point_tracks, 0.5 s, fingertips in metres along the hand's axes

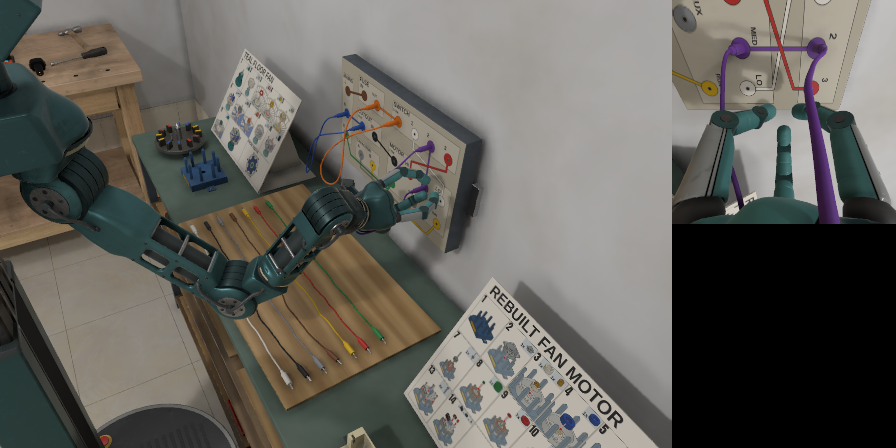R 170 -62 1009, 87 -30 39, 26 -39 -88, 23, tips 0 -20 153, 17 10 152, -17 10 152. Base. Camera 1766, 2 -77 -63
0: (371.0, 208.9, 0.962)
1: (419.6, 195.7, 1.028)
2: (428.8, 185.7, 0.990)
3 thumb: (0.000, -0.020, 0.153)
4 index: (0.017, 0.010, 0.152)
5 middle: (-0.017, 0.010, 0.152)
base: (0.000, 0.000, 0.000)

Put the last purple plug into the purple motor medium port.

0: (373.1, 208.8, 0.960)
1: (422.9, 197.5, 1.023)
2: (429.9, 183.8, 0.988)
3 thumb: (0.000, -0.020, 0.152)
